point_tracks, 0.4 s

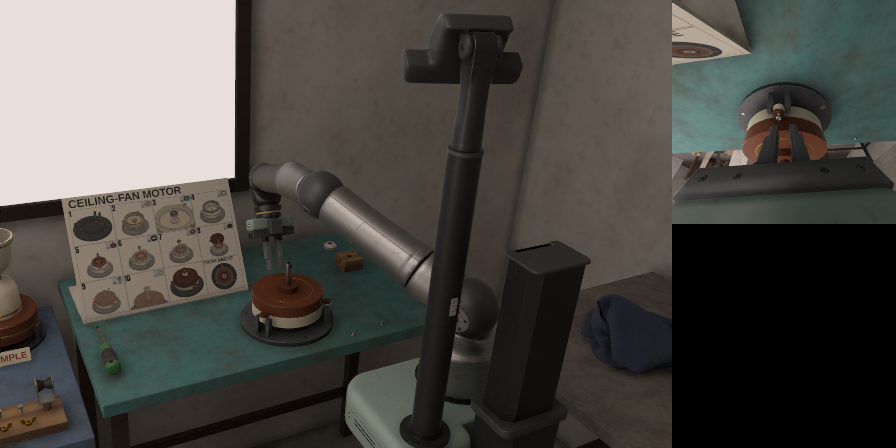R -155 104 1799, 13 99 -2, 89 -10 45, 15. Camera 1748, 6 -91 -41
0: (268.1, 217.1, 1.801)
1: (267.5, 265.0, 1.791)
2: (280.3, 263.2, 1.806)

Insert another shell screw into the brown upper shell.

0: (313.0, 214.6, 1.798)
1: (301.6, 260.6, 1.770)
2: (316.6, 262.2, 1.777)
